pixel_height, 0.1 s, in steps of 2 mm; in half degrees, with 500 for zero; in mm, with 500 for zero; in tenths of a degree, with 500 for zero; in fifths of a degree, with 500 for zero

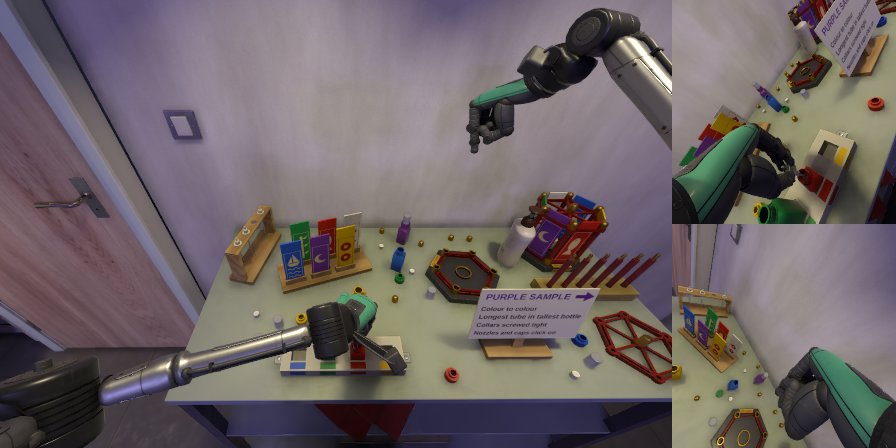R 283 238 514, -1 100 -1, -49 0 87, 0, tips 21 44 80, 17 48 125, 6 43 74, -10 40 66, -22 39 60. L 52 559 290, 0 100 6, -49 5 -87, 5, tips 15 -35 125, 23 -55 126, 6 -55 125, -10 -43 56, -22 -42 51. Base. Head 0 40. Camera 1491, 0 65 76, 100 0 0

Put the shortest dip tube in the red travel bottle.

R476146626t500500500i500500500m500500500r500500500l500500500 L359334461500500500495t501491497i499505498m500505498r500501500l500500500 B500500500
